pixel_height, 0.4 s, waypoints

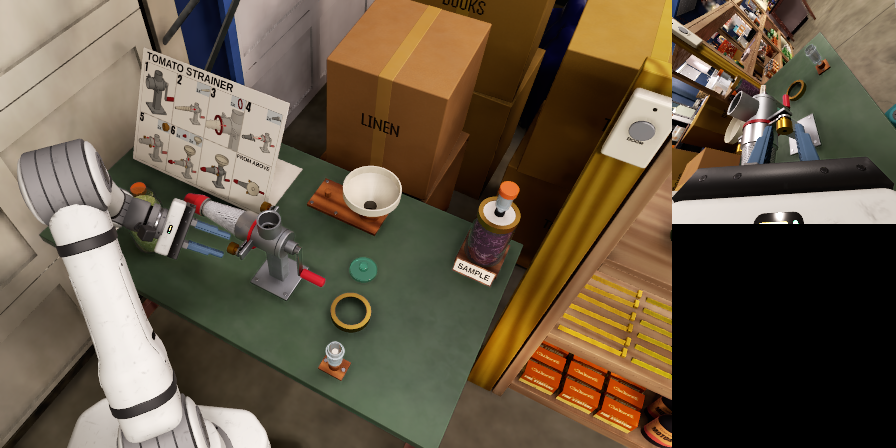R -224 949 641, 91 41 -11, -37 64 -68, 30. Camera 1111, 1 81 59, 100 -2 0

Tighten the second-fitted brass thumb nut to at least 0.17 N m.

R228246155501501499500
